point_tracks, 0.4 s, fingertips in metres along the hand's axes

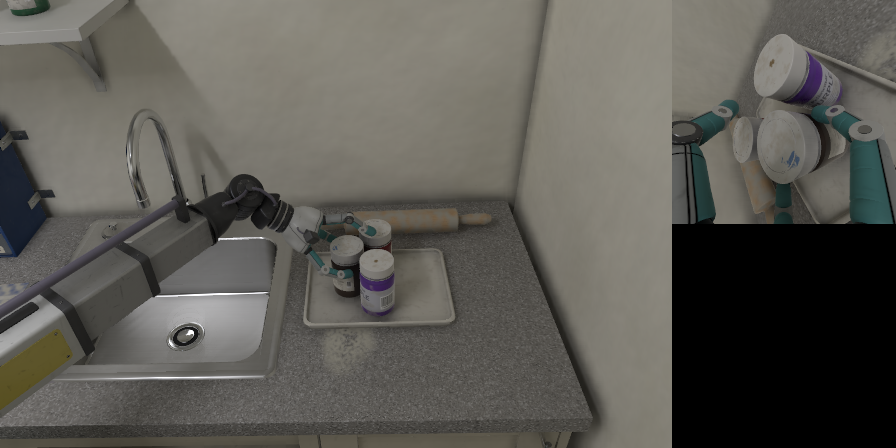R 32 57 1090, 85 43 31, -53 67 53, 87, tips 0 -64 146, 40 20 147, -40 22 147. Camera 1717, -6 -80 -60
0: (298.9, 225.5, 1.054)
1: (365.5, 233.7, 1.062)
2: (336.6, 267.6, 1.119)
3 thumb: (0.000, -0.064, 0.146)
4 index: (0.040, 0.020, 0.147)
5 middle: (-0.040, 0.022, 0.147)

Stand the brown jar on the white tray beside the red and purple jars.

0: (298.8, 225.9, 1.054)
1: (369.5, 229.1, 1.055)
2: (332.9, 272.2, 1.126)
3 thumb: (0.000, -0.063, 0.147)
4 index: (0.059, 0.032, 0.146)
5 middle: (-0.058, 0.032, 0.146)
